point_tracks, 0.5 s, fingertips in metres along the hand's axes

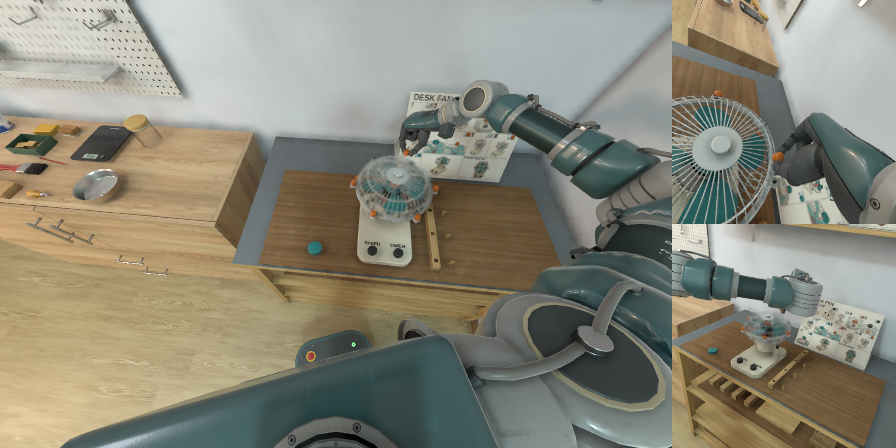R 212 -220 664, -4 46 89, -76 -59 28, 4, tips 15 32 125, 16 56 126, 6 45 63, -10 43 56, -22 41 51. Base. Head -14 60. Camera 723, 0 -49 -87
0: (421.7, 112.2, 0.557)
1: (409.8, 150.6, 0.661)
2: (403.0, 146.6, 0.667)
3 thumb: (0.015, 0.032, 0.125)
4 index: (0.016, 0.056, 0.126)
5 middle: (0.006, 0.045, 0.063)
6 ring: (-0.010, 0.043, 0.056)
7 little: (-0.022, 0.041, 0.051)
base: (0.000, 0.000, 0.000)
head: (-0.236, 1.052)

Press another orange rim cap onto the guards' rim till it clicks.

0: (431.0, 116.6, 0.592)
1: (417.9, 151.8, 0.696)
2: (412.2, 148.8, 0.701)
3 thumb: (0.017, 0.044, 0.121)
4 index: (0.018, 0.046, 0.122)
6 ring: (-0.010, 0.043, 0.057)
7 little: (-0.022, 0.042, 0.051)
